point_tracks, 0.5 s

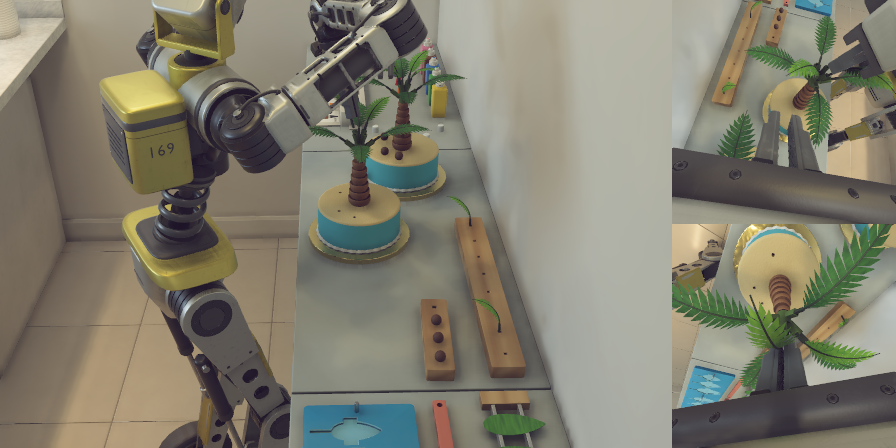R 34 -230 1674, 23 92 33, 70 -39 60, 3. L 107 -327 1762, 3 98 -21, -100 3 1, 11. Base. Camera 1001, -1 -84 -54
0: (338.0, 53.0, 1.635)
1: (347.5, 112.5, 1.667)
2: (355.3, 109.0, 1.681)
10: (382.2, 20.0, 1.787)
11: (377.4, 71.7, 1.762)
12: (391.8, 71.2, 1.762)
base: (0.000, 0.000, 0.000)

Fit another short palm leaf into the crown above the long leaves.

0: (340.4, 60.8, 1.639)
1: (349.4, 120.1, 1.671)
2: (358.2, 116.0, 1.687)
